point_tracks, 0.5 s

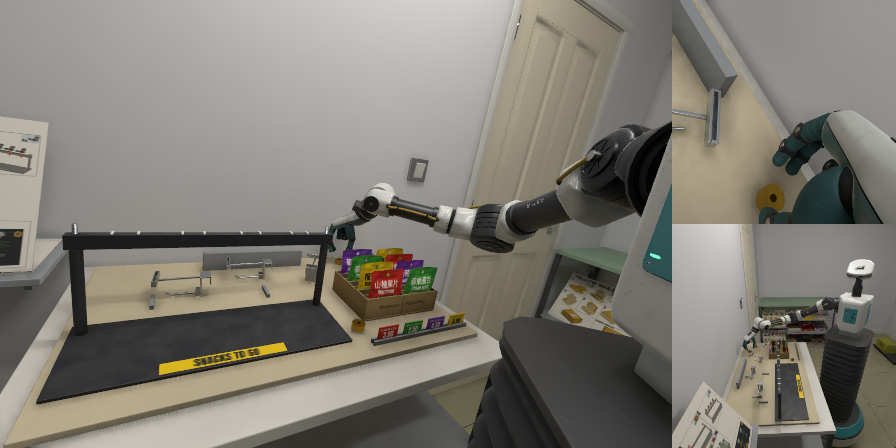R 11 84 991, -14 96 23, -83 -24 51, 38, tips 15 20 124, 23 73 125, 6 73 125, -10 41 65, -21 39 60. Base. Camera 1230, 14 -96 -24
0: (343.8, 212.8, 0.964)
1: (346.0, 251.6, 0.976)
2: (331.1, 246.5, 1.006)
3: (0.015, 0.020, 0.124)
4: (0.023, 0.073, 0.125)
5: (0.006, 0.073, 0.125)
6: (-0.010, 0.041, 0.065)
7: (-0.021, 0.039, 0.060)
base: (0.000, 0.000, 0.000)

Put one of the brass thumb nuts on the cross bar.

0: (345.5, 214.0, 0.975)
1: (347.4, 252.3, 0.989)
2: (332.5, 247.1, 1.017)
3: (0.015, 0.021, 0.124)
